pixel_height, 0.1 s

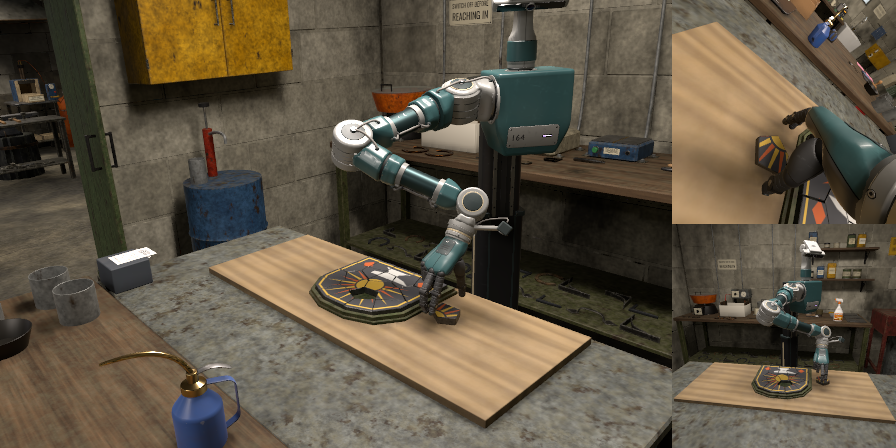R 213 572 1115, 0 100 1, -78 1 -63, 96, tips 15 -9 124, 24 103 125, 7 103 126, -10 40 66, -22 39 59. Base. Camera 636, -2 32 95, 100 6 0

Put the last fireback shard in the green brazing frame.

R445300062500497500500t500500500i500501500m500501500r500500499l500500499 B500500500
